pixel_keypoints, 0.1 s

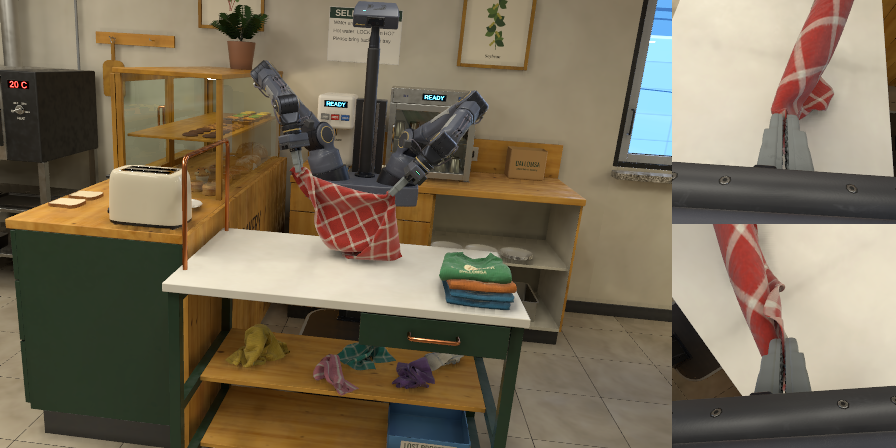R -128 -192 2060, 18 98 10, -56 19 -80, 3. L 190 -108 1974, -71 67 23, 6 -26 96, 3. Base. Camera 1452, 6 -96 -27

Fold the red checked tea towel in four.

R457361500467412502461413498 L583404501556438504557442499 B500500500
